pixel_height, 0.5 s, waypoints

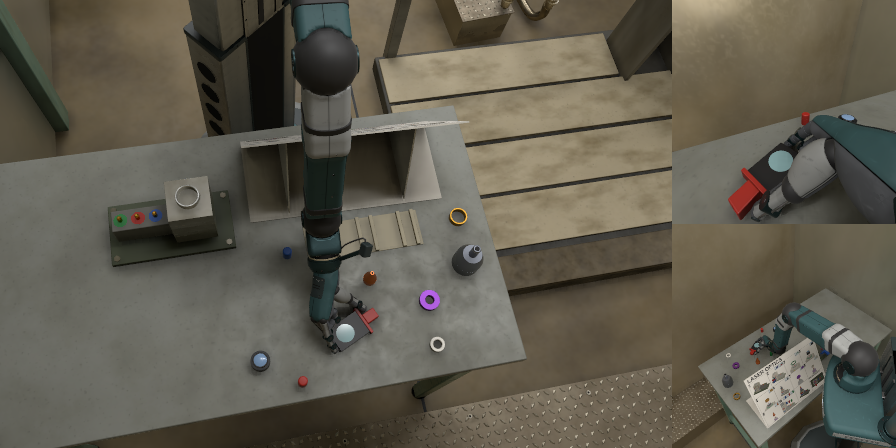R 121 1282 275, 55 75 -37, -56 0 -83, 60, tips 15 -4 125, 15 97 126, 6 44 73. Base. Camera 1296, 7 93 36, 100 -8 0

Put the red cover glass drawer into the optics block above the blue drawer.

R346327014507492510484t500503501i500497501m500500495 B500500500
